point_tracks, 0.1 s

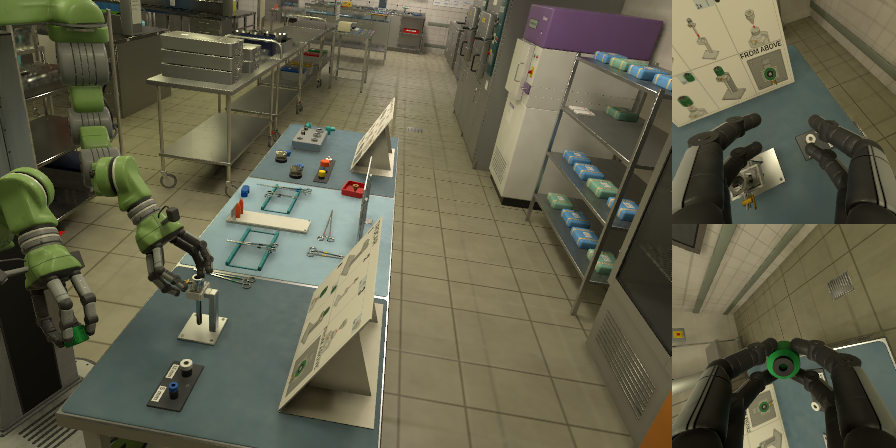R -430 179 814, 40 91 -10, -73 38 57, 13, tips 19 -14 146, 18 15 146, -18 12 145, -18 -12 146. L -297 112 1016, 56 83 8, -53 43 -74, 52, tips 18 34 147, 18 -33 147, -18 -34 147, -18 34 146. Base. Camera 792, 10 -89 -45
0: (48.5, 264.7, 0.825)
1: (77.9, 329.3, 0.804)
2: (69.3, 334.4, 0.823)
3: (0.019, -0.014, 0.146)
4: (0.018, 0.015, 0.146)
5: (-0.018, 0.012, 0.145)
6: (-0.018, -0.012, 0.146)
10: (155.9, 229.3, 1.006)
11: (176.9, 286.7, 0.989)
12: (202.9, 268.9, 1.042)
13: (0.018, 0.034, 0.147)
14: (0.018, -0.033, 0.147)
15: (-0.018, -0.034, 0.147)
16: (-0.018, 0.034, 0.146)
base: (0.000, 0.000, 0.000)

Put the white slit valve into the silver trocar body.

0: (48.3, 264.6, 0.825)
1: (75.9, 330.3, 0.808)
2: (70.7, 333.3, 0.819)
3: (0.018, -0.008, 0.143)
4: (0.018, 0.005, 0.142)
5: (-0.018, 0.003, 0.142)
6: (-0.018, -0.002, 0.142)
10: (150.2, 252.5, 0.992)
11: (172.0, 310.6, 0.971)
12: (197.6, 292.3, 1.028)
14: (0.018, -0.034, 0.147)
15: (-0.018, -0.034, 0.146)
